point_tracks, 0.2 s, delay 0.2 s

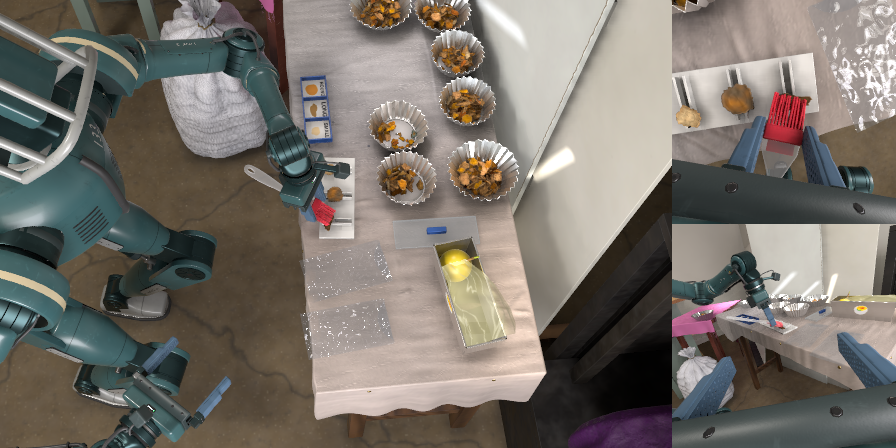R -236 239 1350, 60 -68 42, 80 51 -31, 110. L -42 -36 1598, 20 50 84, -38 83 -41, 40. Base. Camera 1471, 1 -44 -90
0: (147.1, 418.6, 1.300)
1: (168.4, 341.9, 1.371)
2: (225.3, 385.3, 1.330)
10: (299.9, 172.1, 1.497)
11: (308.3, 217.5, 1.586)
12: (319.9, 193.1, 1.610)
base: (0.000, 0.000, 0.000)

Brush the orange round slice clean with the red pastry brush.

0: (147.1, 418.7, 1.300)
1: (168.4, 342.0, 1.371)
2: (225.3, 385.4, 1.330)
10: (296.3, 174.5, 1.495)
11: (306.0, 217.7, 1.586)
12: (315.7, 197.3, 1.606)
